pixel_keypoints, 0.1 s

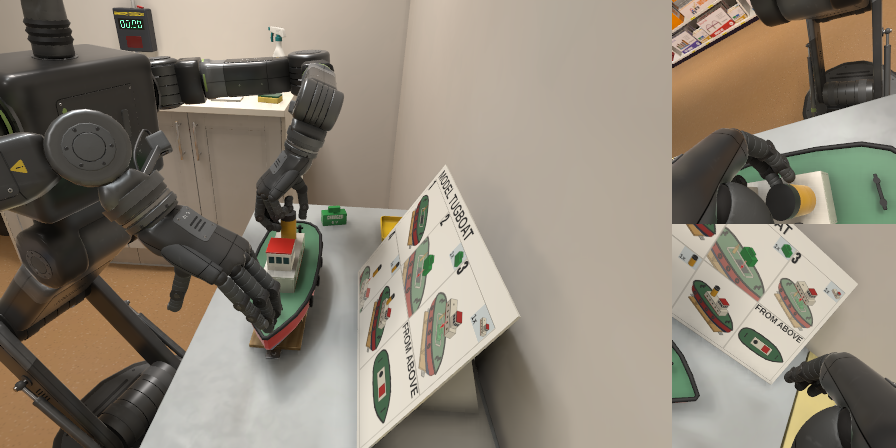R -136 99 505, -3 87 49, 100 6 -4, 96, tips 15 -12 123, 21 106 124, 4 106 125, -13 107 122, -28 104 102. L -90 -11 801, 21 80 56, 92 -36 17, 37, tips 15 -21 124, 24 -73 125, 7 -73 125, -10 -40 66, -22 -39 60. Base. Camera 552, 3 -87 -49

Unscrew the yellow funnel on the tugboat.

R376491500t500500500r500500500l500500500 L435402521465488485440492516t500499500r500500500l500500500 B500500500
